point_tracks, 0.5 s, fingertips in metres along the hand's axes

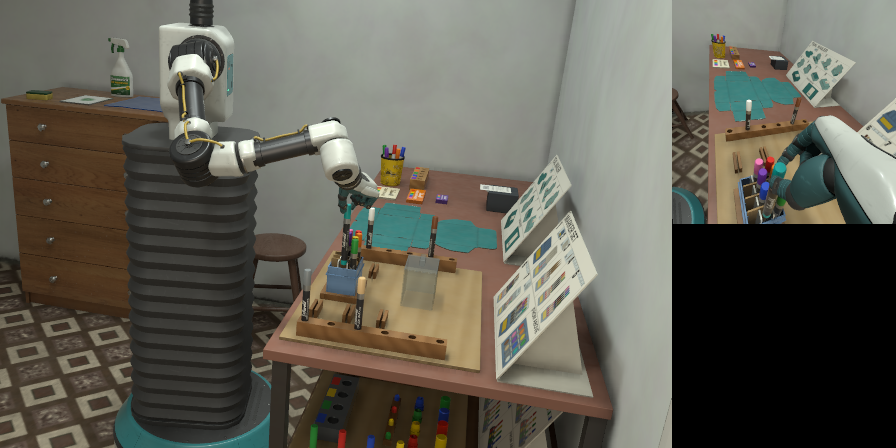R 30 -41 1612, -25 68 69, 77 -30 57, 4, tips 15 34 124, 16 60 125, 7 45 63, -10 43 56, -22 42 51. Base. Camera 731, 7 -94 -32
0: (361.3, 169.3, 1.529)
1: (343.8, 207.3, 1.606)
2: (351.4, 204.5, 1.619)
3 thumb: (0.015, 0.034, 0.124)
4 index: (0.016, 0.060, 0.125)
5 middle: (0.007, 0.045, 0.063)
6 ring: (-0.010, 0.043, 0.056)
7 little: (-0.022, 0.042, 0.051)
base: (0.000, 0.000, 0.000)

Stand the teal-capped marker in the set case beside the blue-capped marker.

0: (360.8, 174.2, 1.535)
1: (344.1, 211.7, 1.612)
2: (350.4, 209.3, 1.623)
3 thumb: (0.017, 0.051, 0.118)
4 index: (0.018, 0.044, 0.119)
6 ring: (-0.010, 0.042, 0.056)
7 little: (-0.021, 0.041, 0.052)
